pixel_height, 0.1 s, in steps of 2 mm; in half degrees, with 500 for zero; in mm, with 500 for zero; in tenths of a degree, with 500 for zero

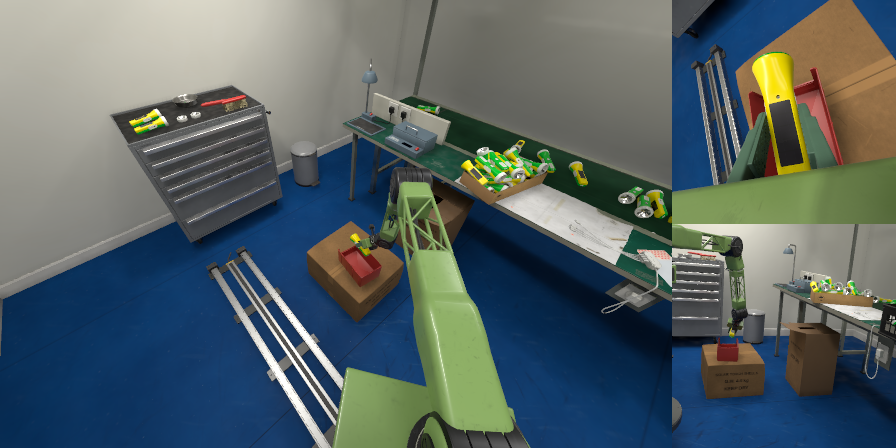R 137 1162 933, -50 75 43, 82 24 53, 35. Base. Camera 1597, 0 73 69, 100 0 0

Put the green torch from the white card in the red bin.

R356248209500499500489 B500500500
